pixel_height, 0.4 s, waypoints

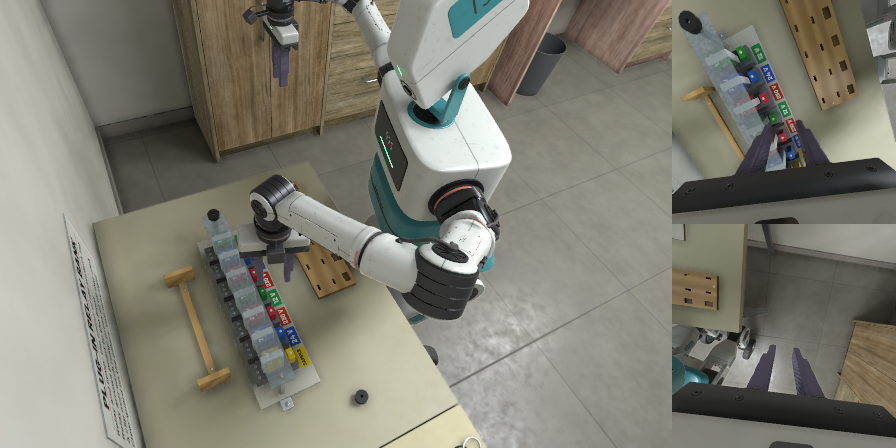R -82 760 1075, 0 100 0, -45 0 89, 31. L -52 824 475, -2 100 1, 98 1 19, 44. Base. Camera 952, 8 80 60, 100 -10 0

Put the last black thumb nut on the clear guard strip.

R279077192500500500500 L317329101499483498500 B500500500
